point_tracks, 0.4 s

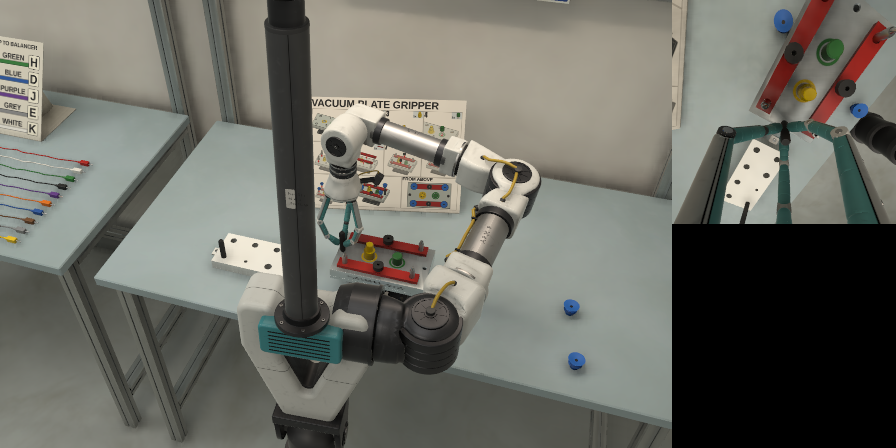R 16 38 1604, 0 75 66, -30 63 -71, 8, tips 0 -9 199, 10 6 198, -10 6 199. Base. Camera 1246, -2 -73 -68
0: (341.9, 199.9, 1.525)
1: (343.3, 235.0, 1.614)
2: (339.8, 242.8, 1.594)
3: (0.000, -0.009, 0.199)
4: (0.010, 0.006, 0.198)
5: (-0.010, 0.006, 0.199)
base: (0.000, 0.000, 0.000)

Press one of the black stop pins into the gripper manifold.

0: (342.0, 205.0, 1.536)
1: (343.9, 238.7, 1.628)
2: (339.6, 248.2, 1.603)
3: (0.000, 0.008, 0.193)
4: (-0.013, -0.007, 0.188)
5: (0.016, -0.008, 0.187)
